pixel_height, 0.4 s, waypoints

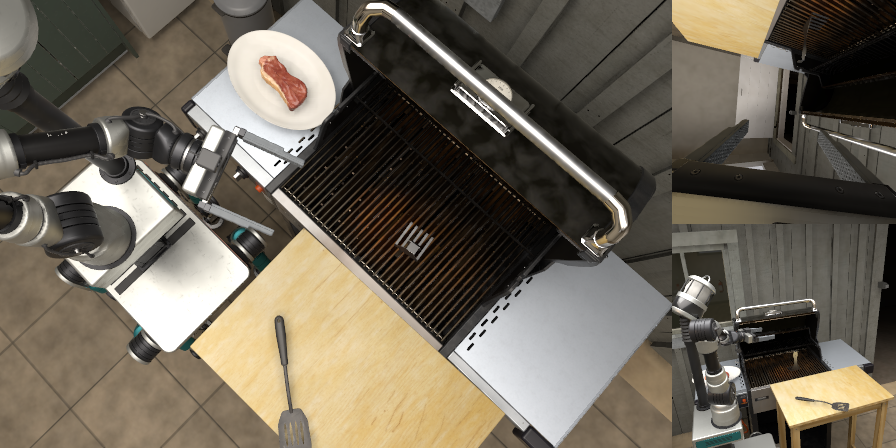R -93 849 223, 91 18 -37, 39 -6 92, 128. Camera 1248, 1 98 20, 100 -1 0

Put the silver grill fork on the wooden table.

R294251351542527513500
